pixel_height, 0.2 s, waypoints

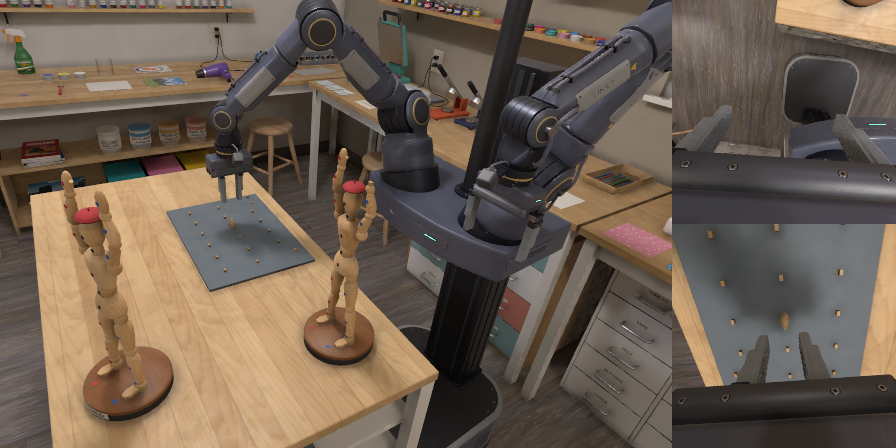R -240 595 1089, 0 100 0, -86 0 -52, 32. L 326 441 710, 0 100 0, -58 0 81, 110. Base. Camera 707, 4 52 85, 100 -7 0

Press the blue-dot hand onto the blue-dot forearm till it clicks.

R230199099501500500500 L493237265500500500500 B500501500
